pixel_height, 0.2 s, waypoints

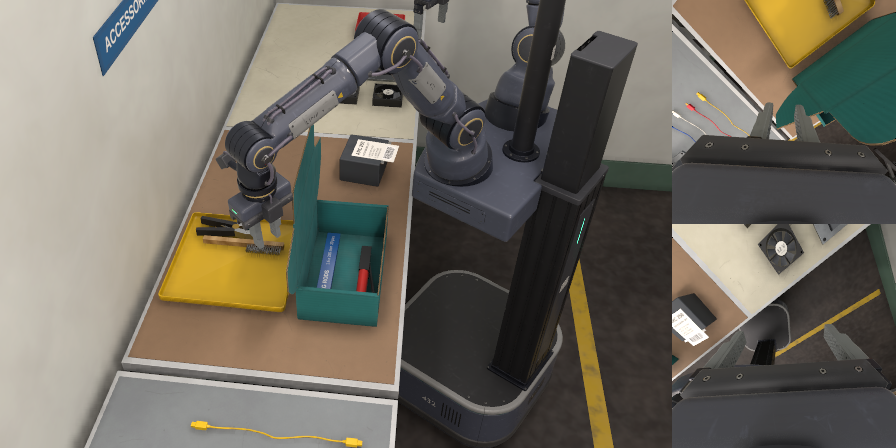R 259 909 1830, 0 100 0, 63 0 78, 110. L -135 918 984, 4 100 9, 74 -9 66, 30. Base. Camera 1199, 0 67 74, 100 0 0

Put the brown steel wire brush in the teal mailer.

R429025290 L245230257497481501497 B500500500
